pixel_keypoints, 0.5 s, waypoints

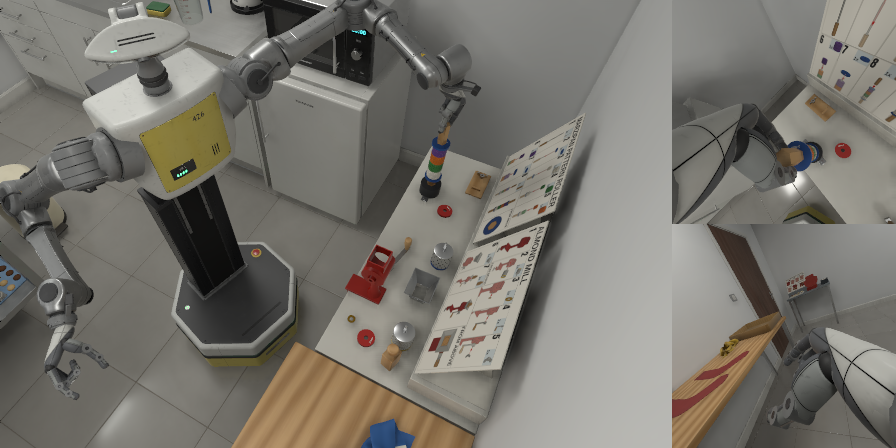R -608 380 1109, 74 67 12, -51 66 -55, 48, tips 11 7 134, 16 95 136, 7 47 80, -11 44 71. L 336 -297 1391, -25 79 55, -56 34 -75, 13, tips 15 -29 134, 16 -71 135, 7 -47 75, -11 -44 67. Base. Camera 2064, -1 -58 -81

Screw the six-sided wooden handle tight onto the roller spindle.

R214683499265710502241749498t500499500i500500500m500500500r500500500 L633318476605355506610359491t502479494i504521493m500500494r500499496 B500499500
